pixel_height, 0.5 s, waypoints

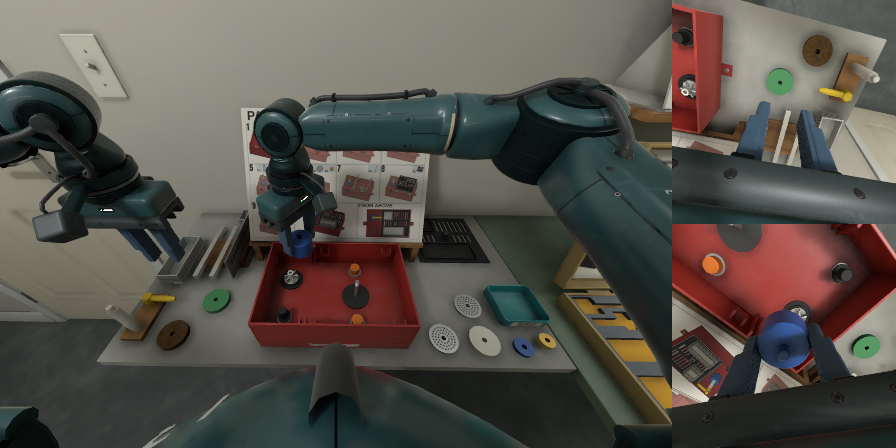R -70 314 302, -1 100 -1, -59 -1 -81, 47. L -273 275 237, 0 100 1, -100 0 2, 29. Base. Head 0 42. Camera 478, 0 67 74, 100 0 0

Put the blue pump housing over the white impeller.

R285262096501489500490 L163252203 B500500500
